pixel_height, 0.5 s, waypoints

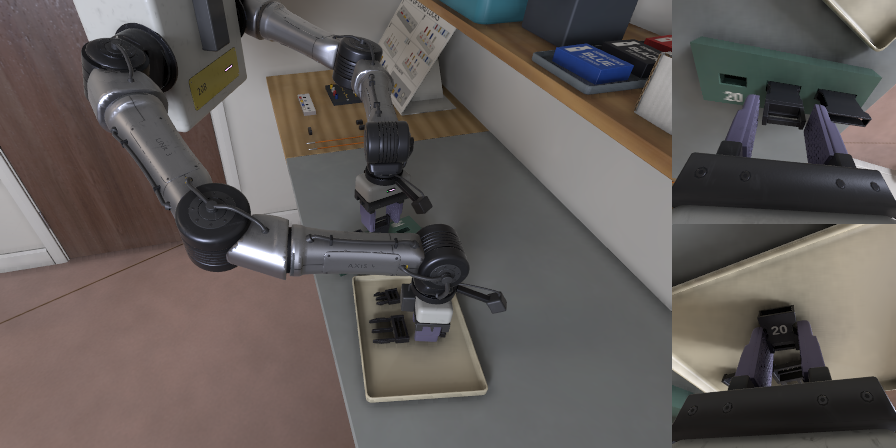R 144 624 438, 0 100 0, -6 0 -100, 28. L 80 557 651, -1 100 -1, -89 -1 -45, 48. Camera 642, -1 66 75, 100 2 0

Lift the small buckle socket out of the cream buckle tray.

R425314043500500500494 L381207111501499499500
